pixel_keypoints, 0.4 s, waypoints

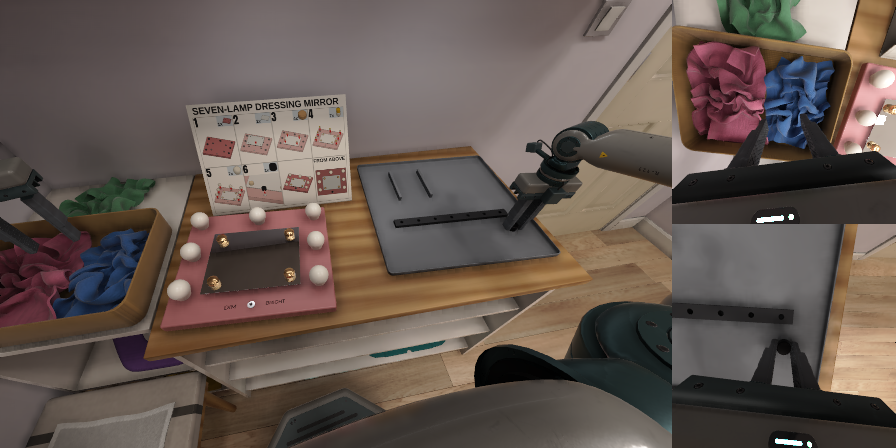R 500 1 725, 0 66 75, 100 -3 3, 25. L -571 32 519, 0 65 76, 90 -33 29, 60. Base. Head -19 49. Camera 570, 0 -65 -76

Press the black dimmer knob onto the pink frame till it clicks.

R712429441680482449687483448 L158457500241512500193532500
